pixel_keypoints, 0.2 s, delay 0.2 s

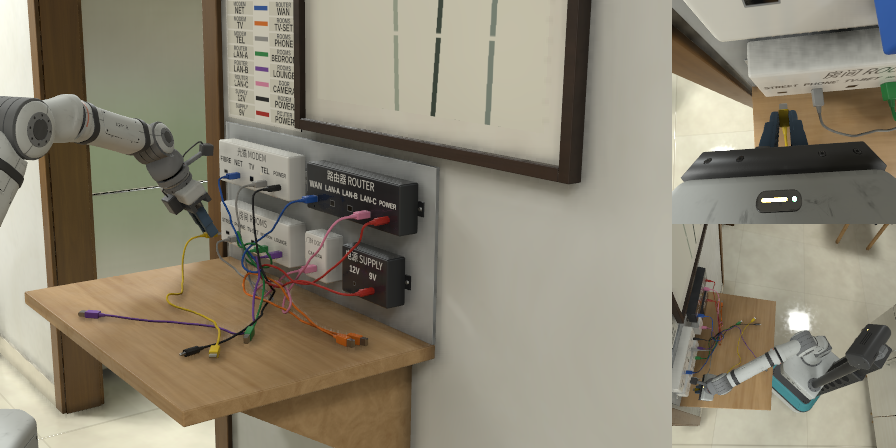R -262 11 2024, 43 75 49, 57 19 -80, 14. Base. Camera 564, 0 -97 -23

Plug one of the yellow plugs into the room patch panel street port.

R348439503375505500380508506 B500500500
